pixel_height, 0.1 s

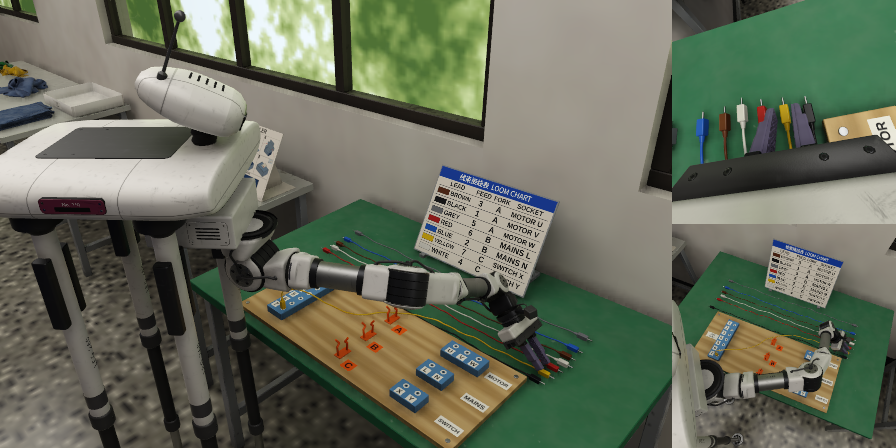R 471 1043 1138, 49 71 -51, -73 1 -69, 21. Base. Camera 1080, -2 48 88, 100 5 0

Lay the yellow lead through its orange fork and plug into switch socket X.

R542366025500500500500 B500500500
